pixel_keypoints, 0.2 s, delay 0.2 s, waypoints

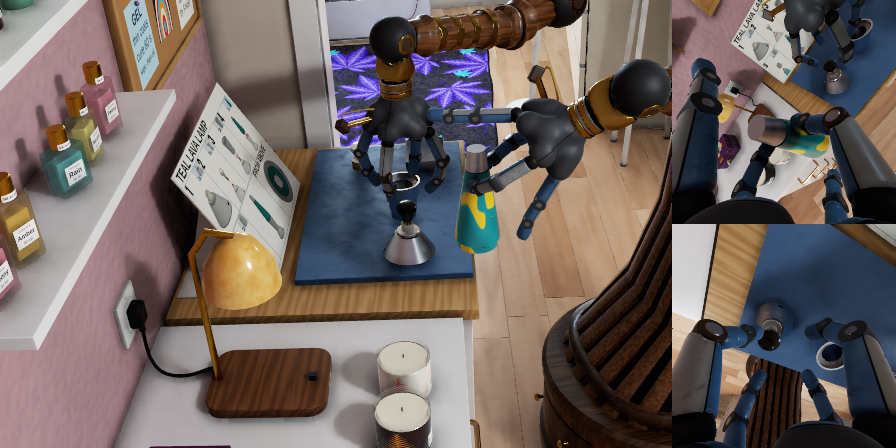R 127 -82 1697, 10 84 53, 41 -52 75, 86, tips 0 -53 179, 53 0 179, 0 53 179, -53 0 179. L 230 -78 1426, -72 40 57, 33 -53 79, 37, tips 0 26 178, 124 0 174, 0 -30 178, -124 0 174. Base. Camera 993, -10 -84 -53

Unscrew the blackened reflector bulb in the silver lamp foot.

R562359488556466488577425488t500500500i500500500m500500500r500500500 L705373499645415496639434504t500477487i505500496m502534479r495500496 B500500500
